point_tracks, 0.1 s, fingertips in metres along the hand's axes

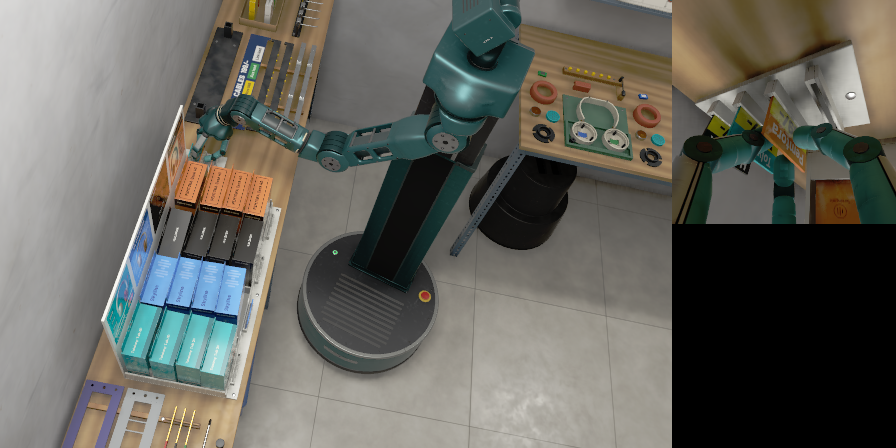R -388 -199 1870, -50 67 55, 45 75 -49, 18, tips 0 -17 152, 15 9 153, -15 9 152. Base. Camera 1594, 15 -50 -85
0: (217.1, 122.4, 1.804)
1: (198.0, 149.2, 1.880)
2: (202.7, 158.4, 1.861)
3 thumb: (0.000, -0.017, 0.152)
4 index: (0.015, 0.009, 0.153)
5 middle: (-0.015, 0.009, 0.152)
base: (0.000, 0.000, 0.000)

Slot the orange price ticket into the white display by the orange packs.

0: (217.1, 122.5, 1.804)
1: (198.4, 150.1, 1.878)
2: (202.2, 157.5, 1.863)
3 thumb: (0.000, -0.012, 0.152)
4 index: (0.011, 0.006, 0.153)
5 middle: (-0.011, 0.006, 0.152)
